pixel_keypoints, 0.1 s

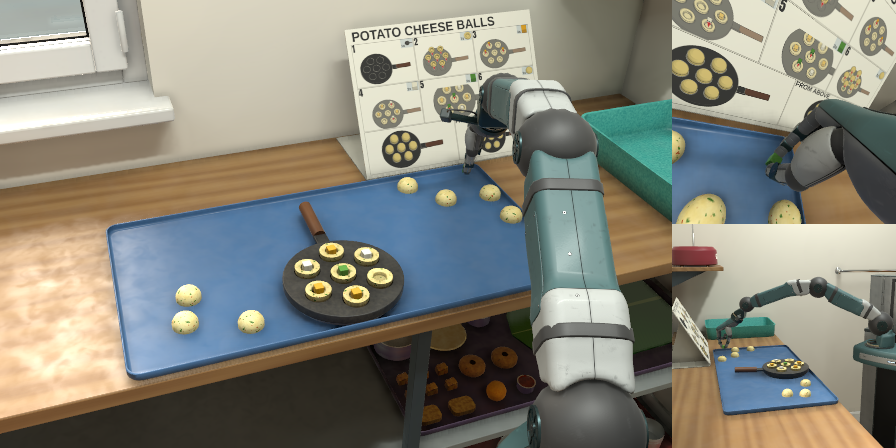R 263 -119 1453, -14 80 59, 21 -55 81, 3, tips 15 33 124, 16 58 125, 6 44 69. Base. Camera 775, 1 -82 -57

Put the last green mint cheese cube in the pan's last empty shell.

R646323497631408499630401495t501506498i501494498m500500497 B500500500
